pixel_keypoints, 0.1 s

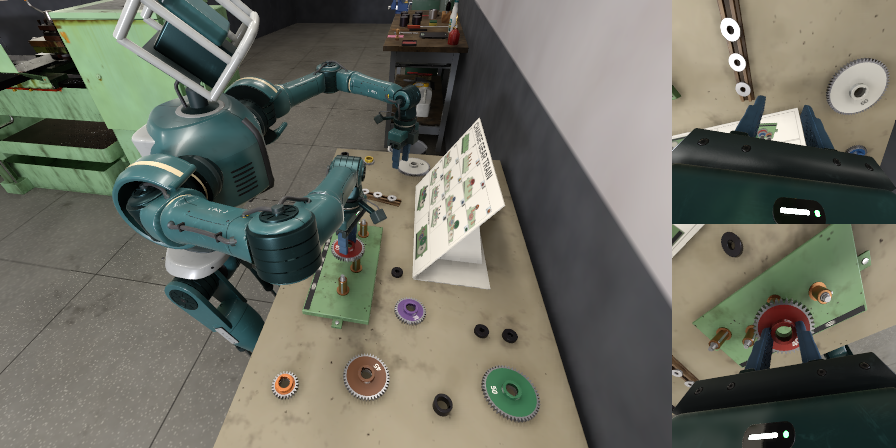R 29 49 817, 2 75 66, -48 58 -65, 33. L 214 -209 1100, 4 75 66, 63 -53 57, 50. Base. Camera 687, -3 -75 -66

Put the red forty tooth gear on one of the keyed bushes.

R513451549516504530511510558 L567354500 B500500500
